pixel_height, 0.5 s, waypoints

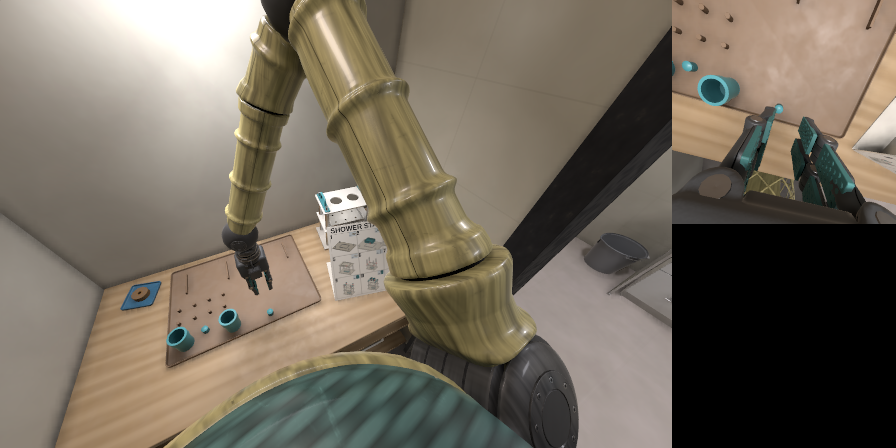R -244 644 402, 0 100 0, 90 -1 43, 32. Base. Head -36 43. Camera 830, 0 68 73, 100 0 0

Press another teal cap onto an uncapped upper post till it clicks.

R267306059499500500500 B500500500 E501500
